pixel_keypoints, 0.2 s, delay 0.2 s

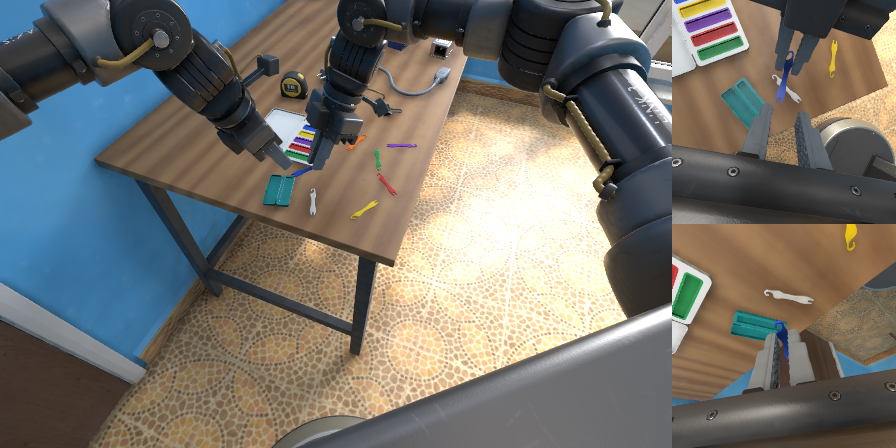R -39 -124 674, -36 72 60, 51 69 -52, 11. L -99 -120 608, 37 34 86, 55 67 -50, 25. Camera 561, 0 -60 -80

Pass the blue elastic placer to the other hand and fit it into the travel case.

R496320490473402484478411493 L405339511452411510440389509
